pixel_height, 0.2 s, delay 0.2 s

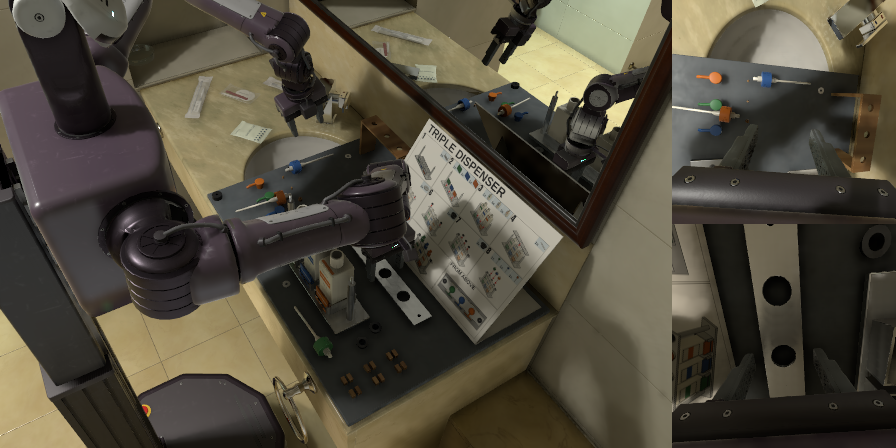R 124 1039 821, 0 100 0, -86 0 -50, 68. L -61 850 1113, 11 95 28, 85 -23 47, 60. Base. Camera 1080, 1 73 68, 100 -1 0

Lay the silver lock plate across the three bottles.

R384270032500500500500 L306123230 B500500500
